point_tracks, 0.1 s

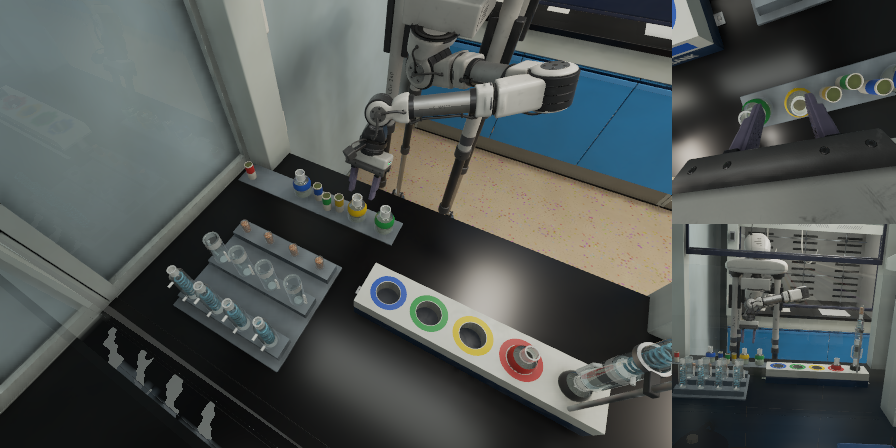R 72 -92 926, -14 79 60, -84 -41 34, 52. Base. Camera 862, -4 -57 -82
0: (370.0, 149.5, 0.854)
1: (372.7, 194.6, 0.914)
2: (349.8, 184.6, 0.939)
base: (0.000, 0.000, 0.000)

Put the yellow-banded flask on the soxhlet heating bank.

0: (364.7, 148.0, 0.869)
1: (367.6, 192.3, 0.929)
2: (345.3, 182.4, 0.954)
